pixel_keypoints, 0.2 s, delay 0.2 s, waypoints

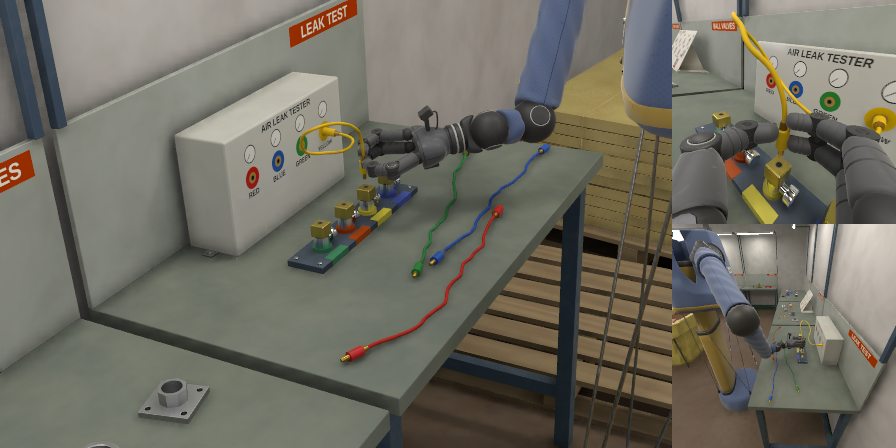R 50 -123 1896, -97 24 -4, -16 -51 84, 7, tips 0 -17 158, 15 11 160, -15 14 160. Base. Camera 852, -7 -90 -44

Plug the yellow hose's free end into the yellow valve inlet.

R582397507525421507524415505t500513493i500489494m500489495 B500500500
